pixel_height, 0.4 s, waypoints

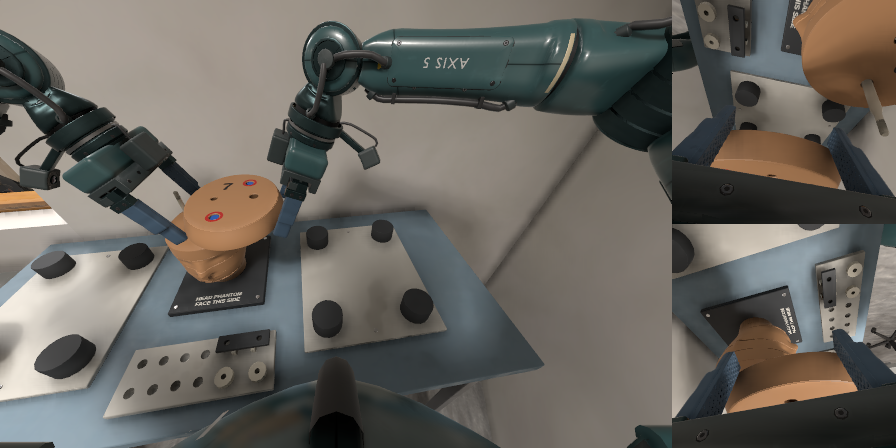R -83 215 293, -40 92 -5, 11 0 -99, 91. L -229 213 278, 45 89 6, -12 -1 99, 90. Base. Head 0 40. Camera 458, 0 65 76, 100 0 0

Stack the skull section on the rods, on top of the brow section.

R209220243500501507499 L113225243500503499499 B500500500
